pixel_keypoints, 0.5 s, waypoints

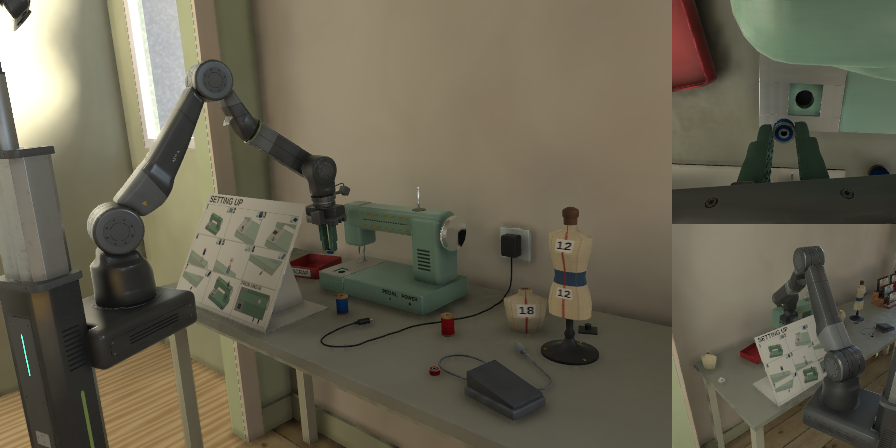R -18 64 1610, 12 96 26, 77 7 -64, 19. Base. Camera 524, -8 -97 -21

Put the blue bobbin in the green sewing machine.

R496467494498528492505530494 B500500500
